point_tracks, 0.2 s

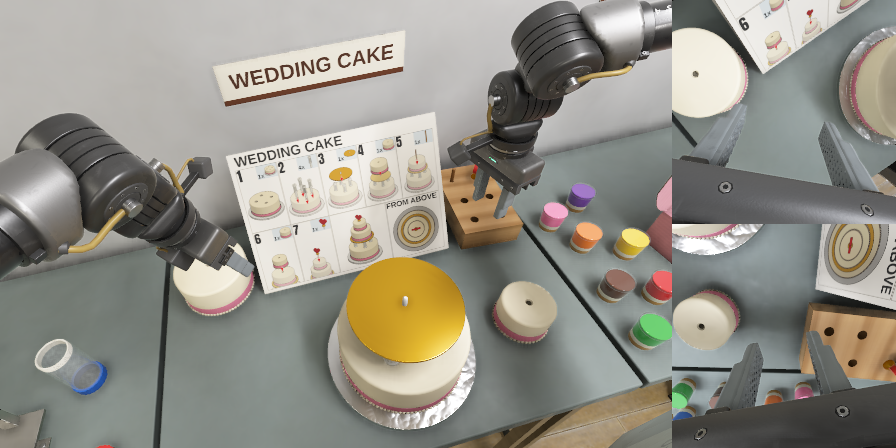R 273 -39 676, 8 66 75, -48 -64 61, 42. L -170 53 595, 26 41 87, 83 36 -42, 69. Base. Camera 704, -8 -66 -75
0: (506.3, 146.3, 0.586)
1: (501.8, 211.9, 0.657)
2: (476.5, 190.8, 0.695)
10: (178.5, 226.0, 0.490)
11: (247.0, 268.8, 0.577)
12: (206.2, 245.9, 0.614)
base: (0.000, 0.000, 0.000)

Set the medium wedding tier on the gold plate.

0: (506.4, 146.2, 0.586)
1: (501.9, 211.9, 0.657)
2: (476.6, 190.8, 0.695)
10: (160.7, 208.7, 0.517)
11: (230.5, 245.0, 0.610)
12: (186.4, 229.0, 0.641)
